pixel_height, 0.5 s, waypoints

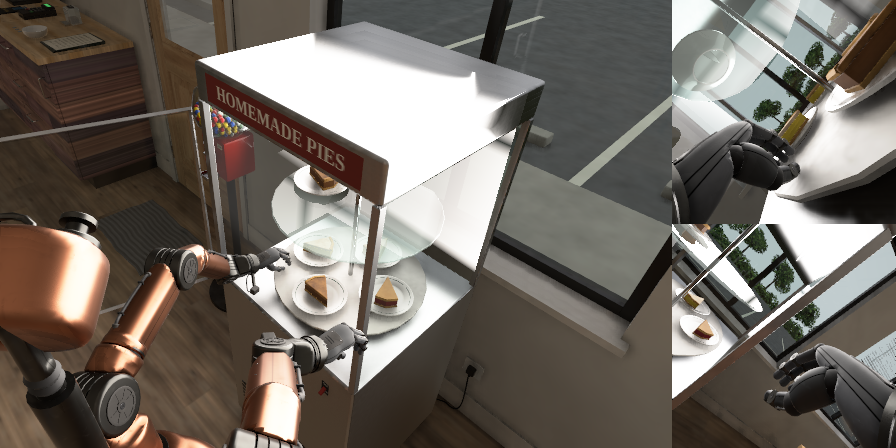R 68 778 581, 37 89 28, 69 -46 55, 16, tips 13 25 105, 18 53 105, 4 54 105, -11 54 102. L -106 1061 1110, 48 79 39, -62 62 -48, 10, tips 12 -31 103, 18 -54 105, 4 -54 105, -11 -54 102. Camera 1077, 4 62 78, 100 -6 0

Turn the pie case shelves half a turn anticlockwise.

R347348298500500500501m500500500 L284268011500500500513t501513503i500500500m500500500r500500500
